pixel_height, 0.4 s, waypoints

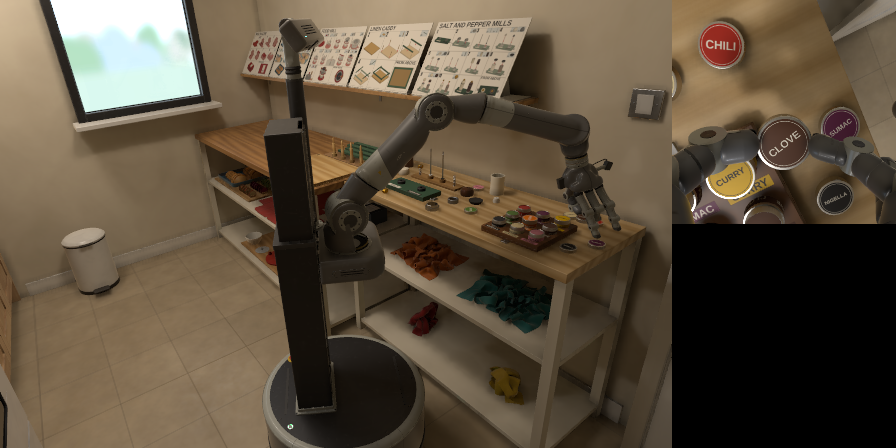R 718 610 1240, 27 96 -4, 9 -6 -99, 38, tips 0 -31 159, 30 97 175, 0 29 162, -30 97 176. Base. Camera 675, -3 42 91, 100 8 0

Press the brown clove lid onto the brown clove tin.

R559215071500515500485t500506497i500503499m500489495r500503499 B500500501
